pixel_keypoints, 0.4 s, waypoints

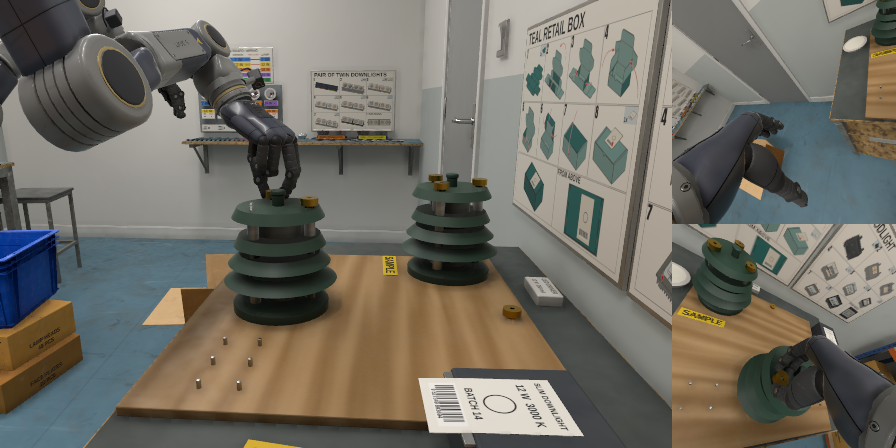R -96 -52 772, 1 97 24, 89 11 -45, 15, tips 18 31 124, 24 61 125, 5 61 125, -10 43 56, -22 42 51. L -383 -234 1057, 0 97 24, -79 15 -60, 96, tips 15 12 123, 21 -106 124, 4 -106 125, -13 -107 122, -28 -104 102. Base. Camera 321, 0 -97 -25

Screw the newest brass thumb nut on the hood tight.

R435328501432446497443449505t501502500i499499500m500499499r500500499l500500500 L313244500290334500345332500 B500500500
